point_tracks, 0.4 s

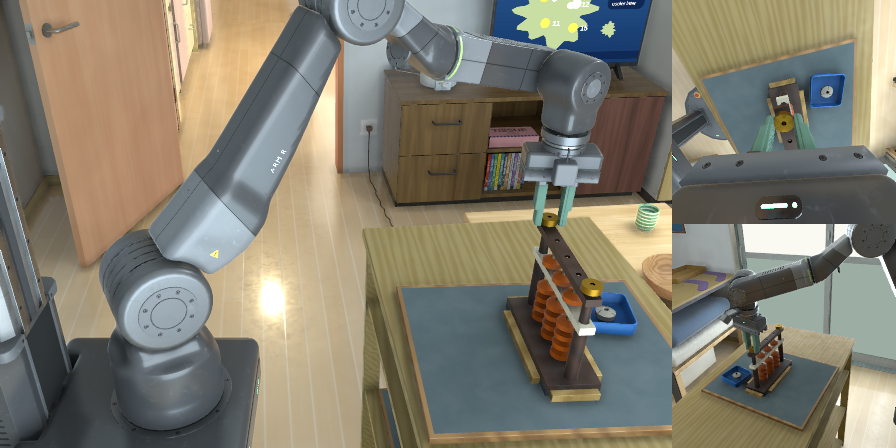R 342 -11 1065, 0 86 51, 100 4 -7, 27. Base. Camera 1534, 0 -86 -51
0: (561.7, 146.9, 1.005)
1: (533.9, 215.3, 1.067)
2: (563.9, 216.5, 1.064)
base: (0.000, 0.000, 0.000)

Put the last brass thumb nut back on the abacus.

0: (560.9, 147.7, 1.005)
1: (531.6, 210.3, 1.083)
2: (564.7, 222.9, 1.049)
